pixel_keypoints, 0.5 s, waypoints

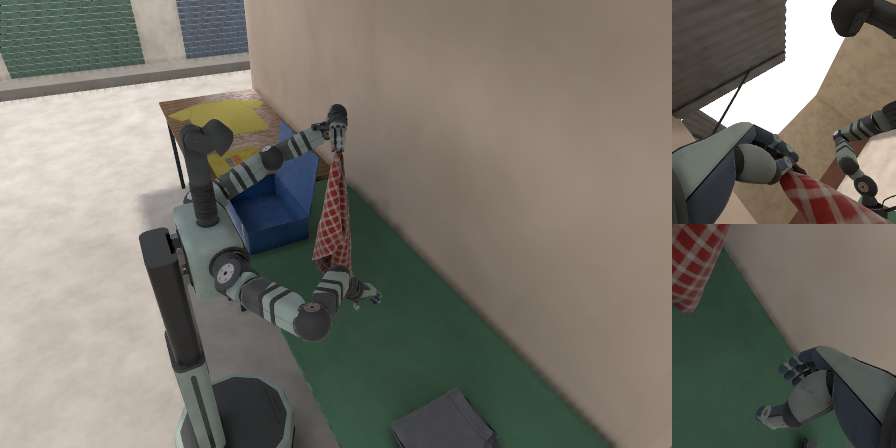R 96 268 1459, 5 78 63, 80 -41 44, 49, tips 13 9 105, 18 71 106, 3 70 105, -11 71 102. L -2 -243 1421, 1 97 -23, -4 23 97, 0, tips 12 -44 101, 20 -44 104, 3 -48 105, -11 -42 102. Base. Camera 1330, 2 -80 -59

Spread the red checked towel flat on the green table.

R527580500521624502534611499t500500500i500500500m500500500r500499500 L498337500498389500498386500t504483490i497512494m501508496r500500500 B500500500
